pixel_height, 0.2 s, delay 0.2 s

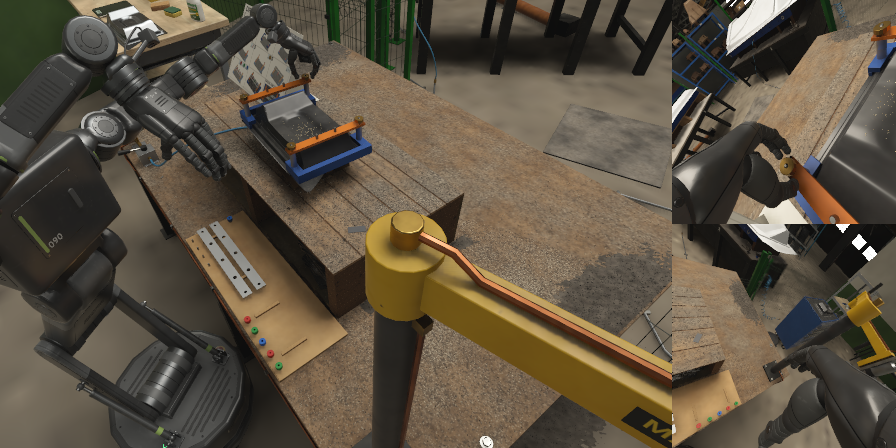R -272 451 595, -1 100 0, 94 0 -33, 96, tips 15 -12 123, 21 106 124, 4 106 125, -13 107 122, -28 104 102. L -145 695 1359, -1 100 0, -99 -1 -14, 36, tips 15 -21 124, 24 -72 125, 6 -73 125, -10 -41 61, -22 -40 56. Base. Camera 1090, -4 73 69, 100 5 0

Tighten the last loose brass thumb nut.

R194159639 L303073397500500500499t500500500i500500500m501500500r500500504l500500503 B500500500
